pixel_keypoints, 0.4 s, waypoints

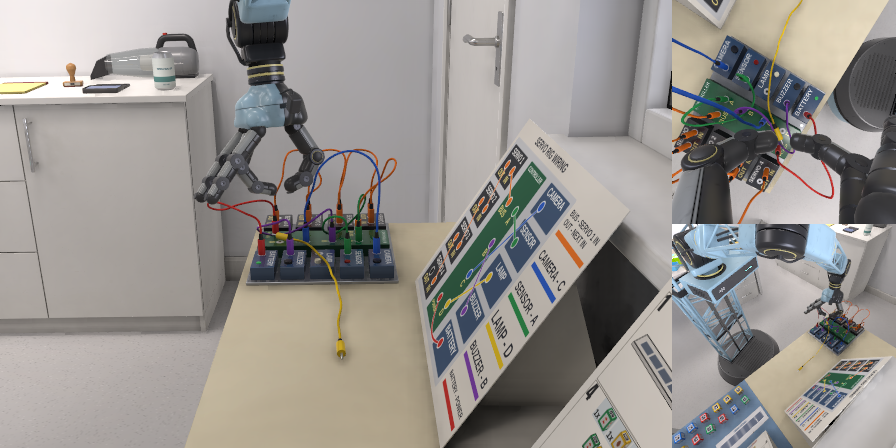R -90 -53 1183, 12 98 13, -89 16 -42, 14, tips 0 -19 158, 30 125 157, 0 17 160, -30 125 157. Base. Camera 463, -2 -94 -33

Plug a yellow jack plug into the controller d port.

R481359407489475422470476428t500500500i500501500m500500500r500500500 B500500500
